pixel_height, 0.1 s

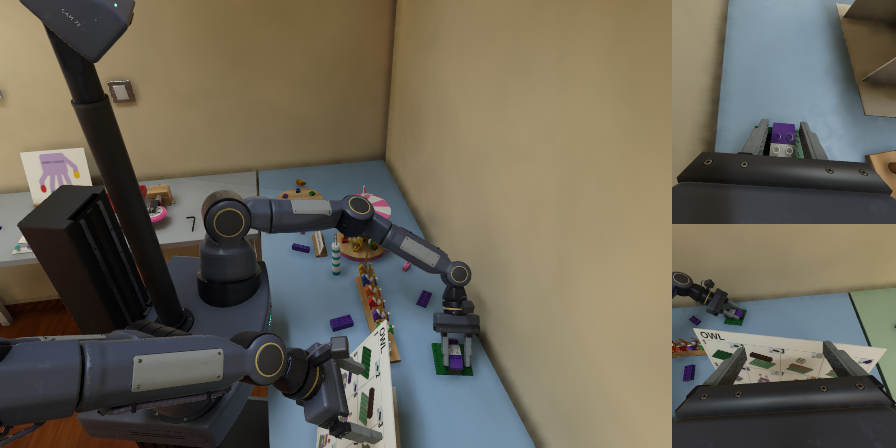R 41 649 367, 70 71 12, 17 0 -99, 110. L 304 943 641, -3 71 -71, -100 0 4, 44. Base. Camera 987, -1 61 79, 100 1 0

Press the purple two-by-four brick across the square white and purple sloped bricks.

R363399338 L457355066 B500500500
